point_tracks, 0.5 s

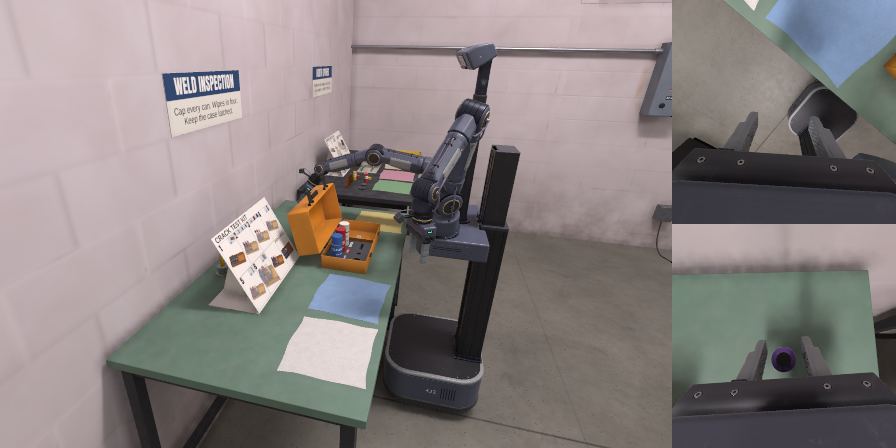R -198 -135 2121, -55 72 42, 17 -39 90, 44. L 271 101 1255, -2 92 40, -30 -39 87, 66. Base. Camera 804, 2 -92 -40
0: (311.0, 182.7, 2.071)
1: (298.3, 201.0, 2.093)
2: (301.2, 197.1, 2.150)
10: (420.5, 220.2, 1.207)
11: (410.5, 247.5, 1.293)
12: (423.1, 259.4, 1.218)
base: (0.000, 0.000, 0.000)

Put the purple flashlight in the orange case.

0: (311.0, 182.7, 2.072)
1: (298.4, 200.7, 2.096)
2: (301.0, 197.3, 2.148)
10: (420.5, 220.2, 1.207)
11: (410.4, 247.5, 1.293)
12: (423.1, 259.4, 1.218)
